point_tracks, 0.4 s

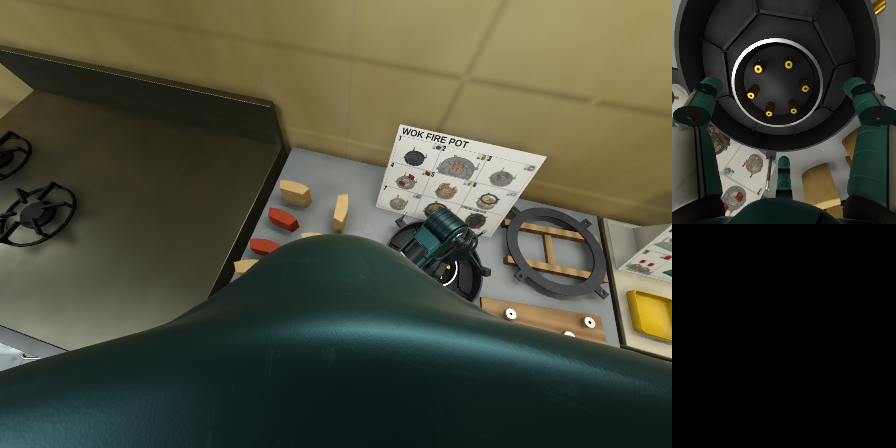R 291 94 695, 1 41 91, -99 12 -5, 148, tips 0 -84 153, 71 41 153, -71 41 153. Base. Camera 802, 0 -41 -91
0: (453.3, 241.5, 0.585)
1: (462.7, 251.8, 0.699)
2: (406.7, 258.9, 0.691)
3: (0.000, -0.084, 0.153)
4: (0.071, 0.041, 0.153)
5: (-0.071, 0.041, 0.153)
base: (0.000, 0.000, 0.000)

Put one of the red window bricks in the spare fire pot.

0: (420.2, 227.6, 0.582)
1: (427.8, 237.4, 0.700)
2: (384.9, 250.6, 0.683)
3: (0.000, -0.068, 0.153)
4: (0.055, 0.032, 0.153)
5: (-0.055, 0.032, 0.153)
